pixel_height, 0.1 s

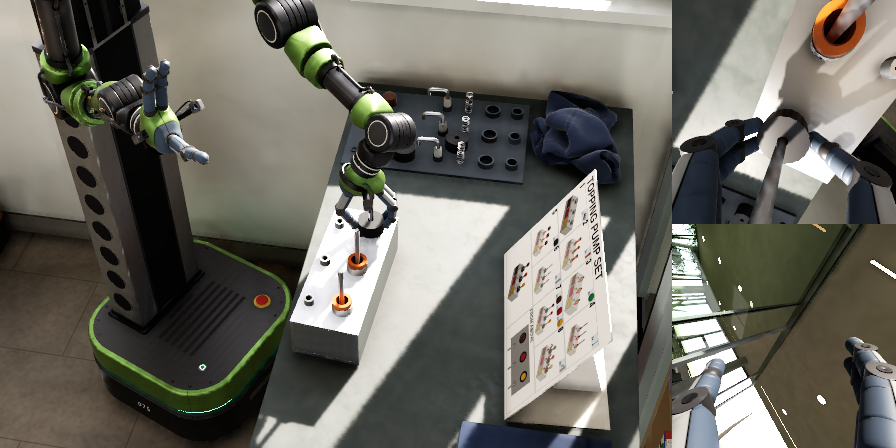R -264 922 1146, 43 -69 -57, -42 -72 56, 126, tips 0 -75 146, 12 74 147, -12 74 147. L 28 1418 1401, 14 99 0, -99 14 -4, 46, tips 0 33 145, 12 -31 146, -12 -30 146. Base. Camera 1551, -2 71 70, 100 3 0

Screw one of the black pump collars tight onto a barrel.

R178113628500500500500t500500500i500500500m500500500 L369218133501579501485t500481495i500513497m500512497 B500500500
